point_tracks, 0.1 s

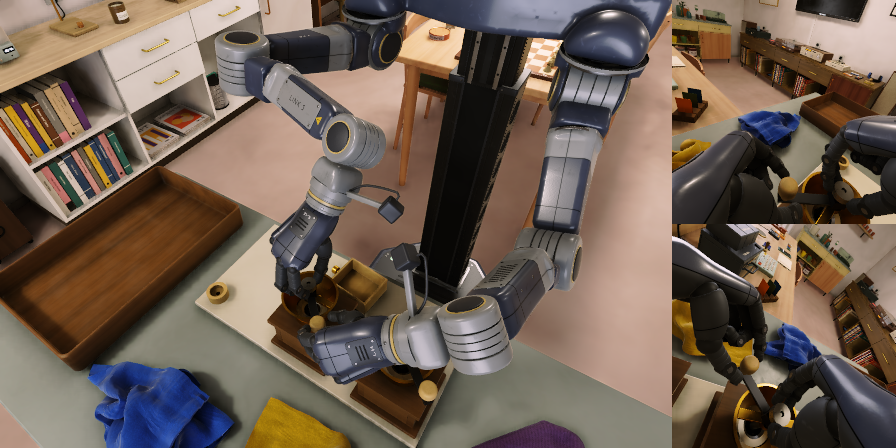R -43 95 655, 4 69 72, -75 49 -43, 17, tips 15 30 124, 24 62 126, 7 63 125, -10 41 57, -22 41 52. L -22 148 607, -33 -1 94, 87 -38 31, 16, tips 15 -25 125, 16 -69 126, 6 -43 74, -10 -40 66, -21 -39 59. Base. Camera 1515, -4 -68 -73
0: (300.5, 231.8, 0.568)
1: (316.8, 276.0, 0.663)
2: (298.5, 289.0, 0.647)
3: (0.015, 0.030, 0.124)
4: (0.024, 0.062, 0.126)
5: (0.007, 0.063, 0.125)
6: (-0.010, 0.041, 0.057)
7: (-0.022, 0.041, 0.052)
10: (350.0, 346.5, 0.494)
11: (330.5, 317.6, 0.612)
12: (309.3, 328.5, 0.601)
13: (0.015, -0.025, 0.125)
14: (0.016, -0.069, 0.126)
15: (0.006, -0.043, 0.074)
16: (-0.010, -0.040, 0.066)
17: (-0.021, -0.039, 0.059)
base: (0.000, 0.000, 0.000)

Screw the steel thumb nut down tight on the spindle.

0: (300.3, 232.5, 0.567)
1: (314.4, 281.5, 0.656)
2: (300.6, 284.6, 0.653)
3: (0.017, 0.044, 0.120)
4: (0.023, 0.053, 0.123)
5: (0.006, 0.055, 0.122)
7: (-0.021, 0.041, 0.052)
10: (350.3, 346.9, 0.494)
11: (330.6, 318.0, 0.612)
12: (309.7, 328.8, 0.602)
14: (0.015, -0.068, 0.126)
16: (-0.010, -0.041, 0.066)
17: (-0.021, -0.040, 0.059)
